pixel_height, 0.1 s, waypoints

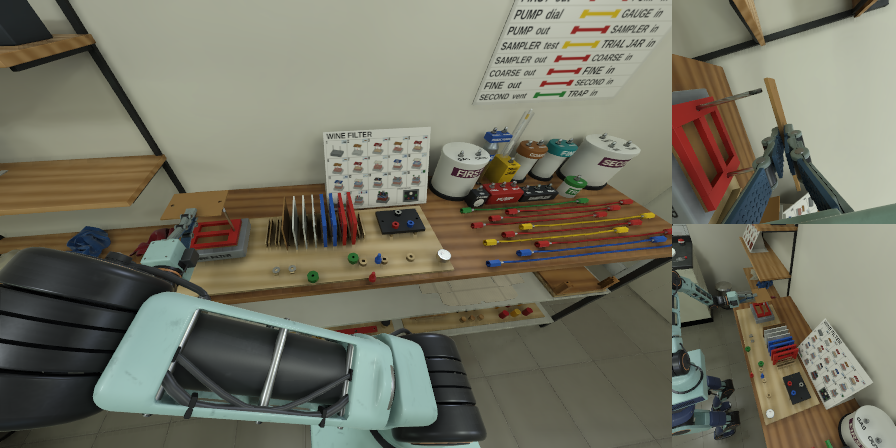R -402 438 444, -13 0 99, 0 -100 0, 4. Base. Camera 638, 0 73 69, 100 0 0

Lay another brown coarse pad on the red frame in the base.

R191216195500500500496 B499500500
